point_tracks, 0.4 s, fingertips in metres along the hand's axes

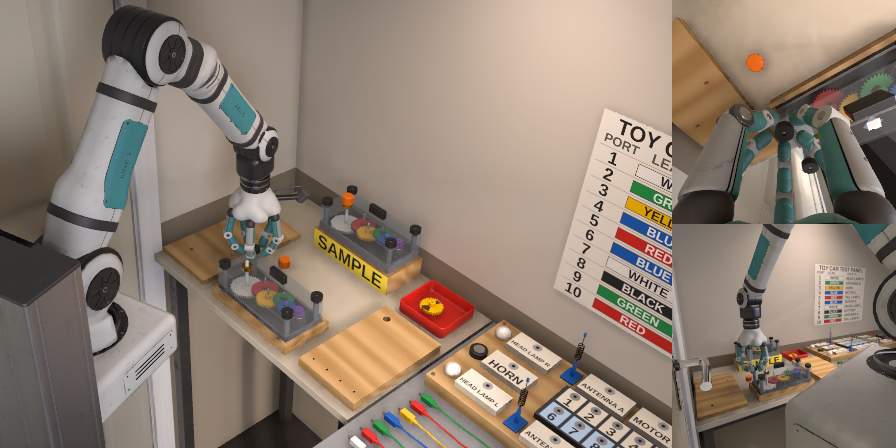R -170 47 1713, -7 82 57, -66 40 -64, 32, tips 0 -24 147, 23 -7 147, 14 19 146, -14 20 147, -23 -7 147. Base. Camera 1928, 7 -82 -58
0: (253.8, 197.4, 1.644)
1: (262.2, 240.3, 1.730)
2: (244.0, 250.7, 1.696)
3 thumb: (0.000, -0.024, 0.147)
4 index: (0.023, -0.007, 0.147)
5 middle: (0.014, 0.019, 0.146)
6 ring: (-0.014, 0.020, 0.147)
7 little: (-0.023, -0.007, 0.147)
base: (0.000, 0.000, 0.000)

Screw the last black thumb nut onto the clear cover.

0: (253.8, 198.3, 1.644)
1: (261.4, 241.8, 1.728)
2: (244.8, 251.1, 1.698)
3 thumb: (0.000, -0.020, 0.147)
4 index: (0.019, -0.006, 0.147)
5 middle: (0.012, 0.016, 0.146)
6 ring: (-0.012, 0.016, 0.147)
7 little: (-0.019, -0.006, 0.147)
